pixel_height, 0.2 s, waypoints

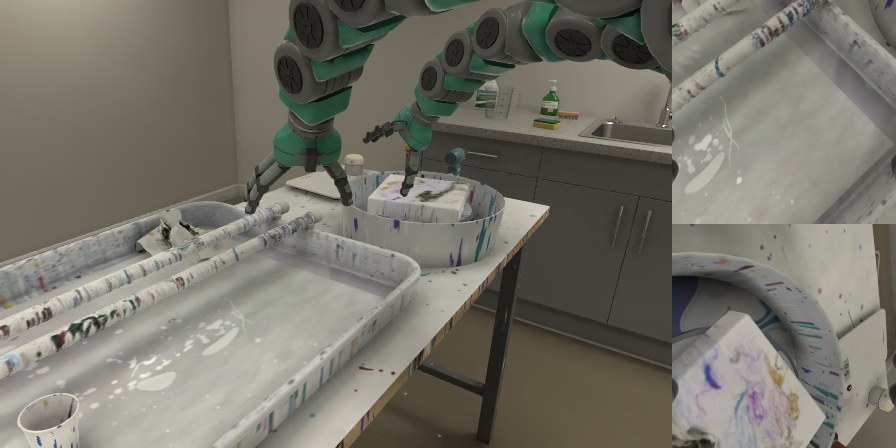R 120 295 1085, -37 79 49, -47 -62 63, 126, tips 0 -75 146, 12 74 147, -12 74 147. L -51 259 736, -13 87 48, 98 3 22, 126, tips 0 75 146, 12 -74 147, -12 -74 147. Camera 489, 1 38 93, 100 -2 0

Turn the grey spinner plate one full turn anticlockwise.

R387165188500500500500i500500500m500500500 L280205231499498500500t500500500i500501500
